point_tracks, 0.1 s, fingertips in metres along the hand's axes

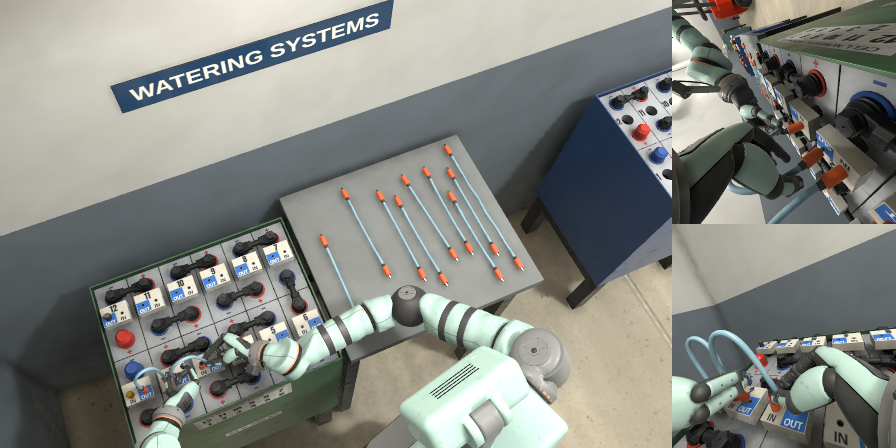R -289 308 1474, -80 56 22, -44 -80 40, 0, tips 12 33 104, 13 48 106, 5 37 55. L -353 327 1447, -49 -49 72, -85 46 -27, 12, tips 12 -22 105, 13 -56 105, 6 -37 63. Base. Camera 2394, 2 -44 -90
0: (248.1, 331.9, 1.447)
1: (208.7, 363.4, 1.470)
2: (205.4, 355.6, 1.478)
3 thumb: (0.012, 0.033, 0.104)
4 index: (0.013, 0.048, 0.106)
5 middle: (0.005, 0.037, 0.055)
10: (193.9, 408.2, 1.360)
11: (169.0, 374.5, 1.443)
12: (182.1, 367.0, 1.451)
13 thumb: (0.012, -0.022, 0.105)
14 index: (0.013, -0.056, 0.105)
15 middle: (0.006, -0.037, 0.063)
base: (0.000, 0.000, 0.000)

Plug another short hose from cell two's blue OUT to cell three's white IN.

0: (253.8, 328.1, 1.442)
1: (215.1, 362.3, 1.462)
2: (209.6, 348.9, 1.476)
3 thumb: (0.013, 0.019, 0.104)
4 index: (0.013, 0.059, 0.105)
5 middle: (0.005, 0.037, 0.060)
10: (195.2, 409.6, 1.361)
11: (171.8, 374.9, 1.444)
12: (181.6, 369.3, 1.450)
13 thumb: (0.013, -0.027, 0.104)
14 index: (0.013, -0.052, 0.104)
15 middle: (0.006, -0.037, 0.062)
base: (0.000, 0.000, -0.001)
